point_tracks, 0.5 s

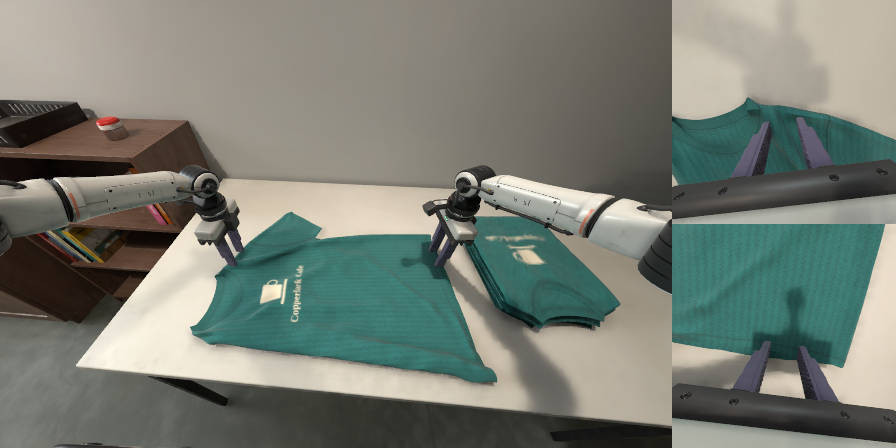R 300 93 667, 0 72 70, -1 -70 72, 44. L -299 93 669, 0 72 70, 9 -69 72, 42. Base. Camera 576, 0 -71 -70
0: (450.4, 225.8, 0.583)
1: (439.5, 263.3, 0.644)
2: (432.3, 246.2, 0.689)
10: (220.7, 225.7, 0.585)
11: (238.9, 246.3, 0.691)
12: (230.4, 262.7, 0.647)
base: (0.000, 0.000, 0.000)

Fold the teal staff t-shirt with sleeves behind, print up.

0: (446.4, 232.4, 0.605)
1: (436.2, 267.8, 0.666)
2: (429.4, 250.8, 0.712)
10: (224.8, 232.4, 0.607)
11: (241.9, 251.2, 0.713)
12: (233.9, 267.4, 0.669)
